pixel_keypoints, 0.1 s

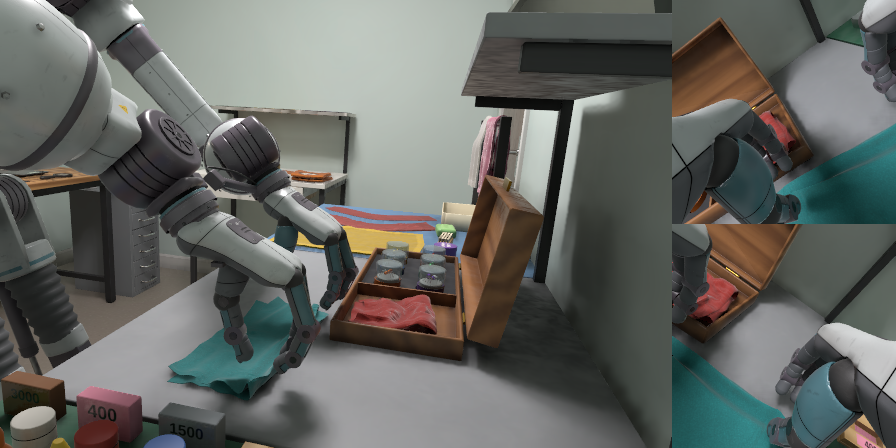R -84 147 552, 0 98 21, 98 4 -18, 30, tips 22 33 153, 30 83 154, 5 83 154. L -37 110 730, 1 98 20, -96 -5 28, 31, tips 21 -32 153, 30 -83 154, 6 -83 154. Camera 1096, 6 -97 -22

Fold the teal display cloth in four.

R421537501409682499453684497t500499500i500501500m500500500 L471490502462602498491603499t500499500i500499501m500500500
